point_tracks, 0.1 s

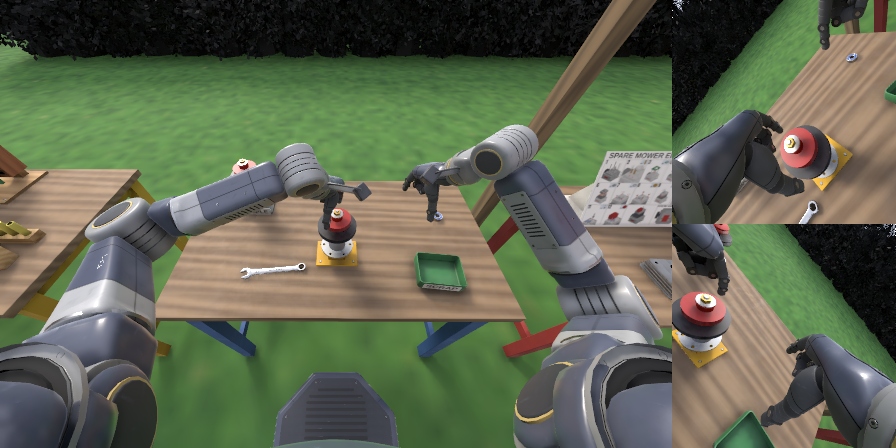R 209 -59 578, 0 64 77, -34 -73 60, 70, tips 15 -11 123, 16 104 124, 6 43 74, -10 40 66, -22 39 60. L -7 -32 590, 0 64 77, -33 73 -60, 55, tips 15 1 125, 15 -96 125, 6 -43 74, -10 -40 66, -21 -39 60. Base. Head 0 50. Camera 1474, 0 -64 -77
0: (431.8, 160.6, 0.485)
1: (426.4, 212.4, 0.551)
2: (407.0, 189.2, 0.604)
3: (0.015, -0.011, 0.123)
4: (0.016, 0.104, 0.124)
5: (0.006, 0.043, 0.074)
6: (-0.010, 0.040, 0.066)
7: (-0.022, 0.039, 0.060)
10: (332.0, 174.0, 0.498)
11: (327.3, 221.1, 0.567)
12: (337.0, 201.2, 0.613)
13: (0.015, 0.001, 0.125)
14: (0.015, -0.096, 0.125)
15: (0.006, -0.043, 0.074)
16: (-0.010, -0.040, 0.066)
17: (-0.021, -0.039, 0.060)
base: (0.000, 0.000, 0.000)
head: (0.002, 0.874)

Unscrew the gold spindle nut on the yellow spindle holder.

0: (431.8, 160.7, 0.485)
1: (426.4, 212.5, 0.551)
2: (406.9, 189.2, 0.605)
3: (0.015, -0.012, 0.123)
4: (0.015, 0.104, 0.124)
5: (0.006, 0.043, 0.075)
7: (-0.021, 0.039, 0.060)
10: (330.9, 174.8, 0.495)
11: (327.6, 217.9, 0.574)
12: (335.5, 205.6, 0.601)
13: (0.016, -0.012, 0.125)
14: (0.016, -0.084, 0.127)
15: (0.006, -0.043, 0.073)
16: (-0.010, -0.040, 0.065)
17: (-0.021, -0.039, 0.059)
